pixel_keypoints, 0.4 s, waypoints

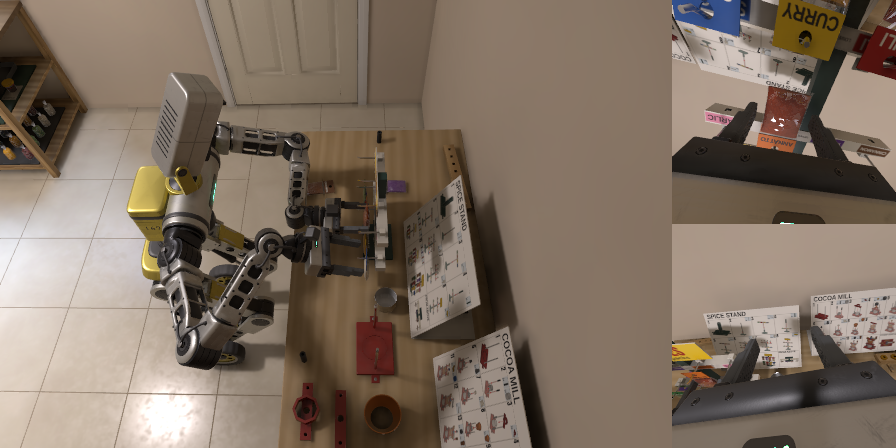R 48 78 1113, 94 17 28, 5 77 -63, 72. L 86 -19 1419, 100 2 -6, 5 -84 55, 72. Base. Camera 1402, -4 -54 -84

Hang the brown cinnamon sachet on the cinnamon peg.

R471536500 L475486504515469506514508507 B500500500
